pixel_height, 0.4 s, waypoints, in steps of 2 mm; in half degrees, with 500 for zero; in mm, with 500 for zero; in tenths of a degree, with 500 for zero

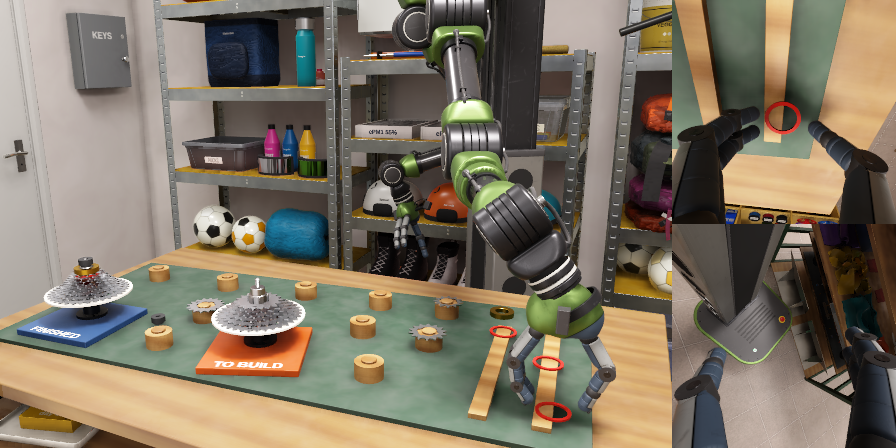R 219 508 1702, 8 82 -56, -58 -42 -70, 126, tips 0 -75 146, 12 74 147, -12 74 147. L 278 409 698, -2 100 0, 92 2 -39, 53, tips 0 36 146, 12 -35 146, -12 -34 146. Base. Camera 1352, 0 24 97, 100 2 0

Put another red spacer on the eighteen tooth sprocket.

R412247422i500500500m500500500 L554397469500500500497t500497500i500503500m500502500 B500500500
